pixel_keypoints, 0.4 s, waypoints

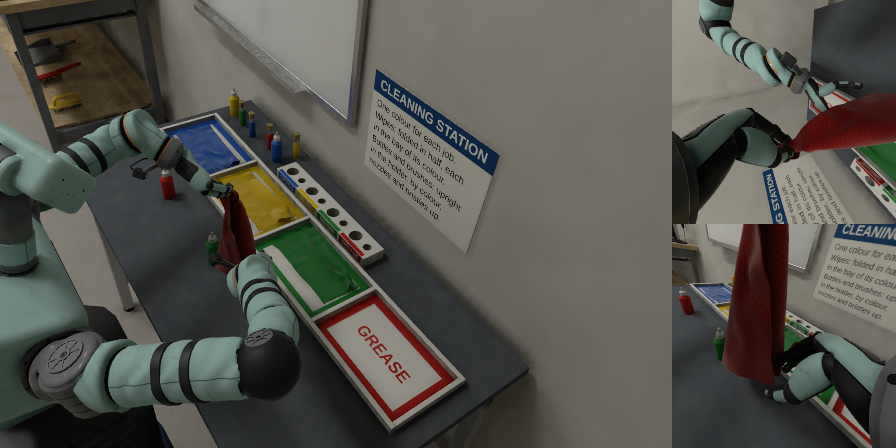R -196 109 1188, -50 39 77, 55 -54 63, 29, tips 13 19 105, 18 60 106, 4 60 106. L -223 -70 1098, 58 19 79, -59 -58 56, 0, tips 13 -40 103, 18 -44 106, 3 -38 102. Base. Camera 1066, 7 -73 -68

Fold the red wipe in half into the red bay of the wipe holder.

R425548512396586510413564513t500499500i500501500m500499500 L342424500t505469479i497526485m501507496 B500500500
